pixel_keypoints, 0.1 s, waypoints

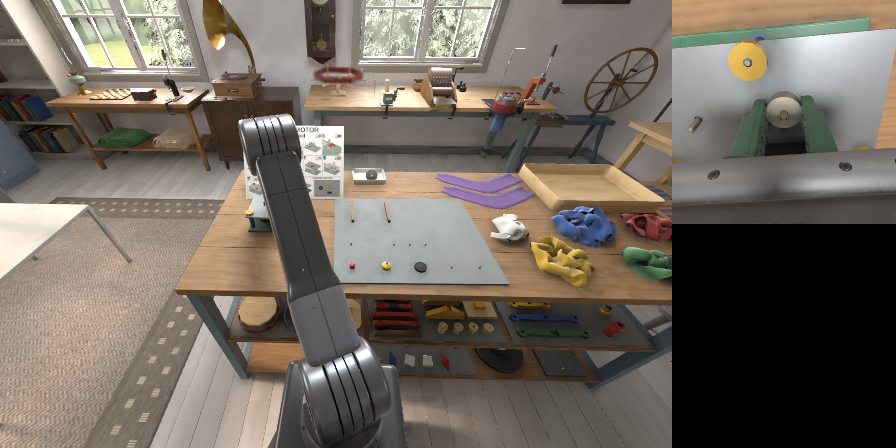R -189 -83 991, 0 75 66, 100 2 -2, 29. Base. Head 3 41. Camera 679, 0 -75 -66

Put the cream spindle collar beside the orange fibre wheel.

R445424500441465500457466500 B500499500 E499500
